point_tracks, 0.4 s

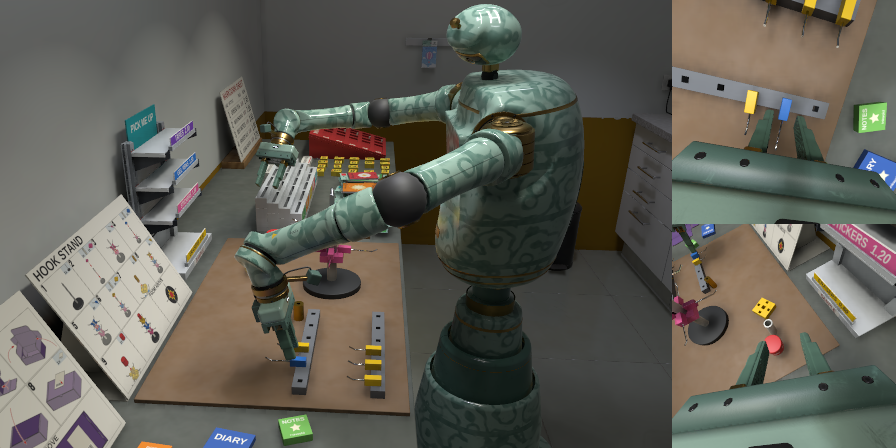R -198 -119 1738, -27 90 -34, -93 -14 35, 45. L -90 245 1191, 25 90 35, -6 38 -92, 30. Base. Camera 1549, 0 -92 -38
0: (278.9, 146.4, 1.779)
1: (276.5, 183.3, 1.727)
2: (256.7, 180.6, 1.749)
10: (272.4, 294.7, 1.148)
11: (288.2, 354.0, 1.168)
12: (291.5, 339.7, 1.214)
base: (0.000, 0.000, 0.000)

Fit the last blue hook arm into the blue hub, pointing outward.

0: (278.9, 146.4, 1.779)
1: (276.5, 183.3, 1.727)
2: (256.7, 180.6, 1.750)
10: (276.2, 305.7, 1.158)
11: (291.6, 364.3, 1.177)
12: (294.8, 349.7, 1.223)
base: (0.000, 0.000, -0.001)
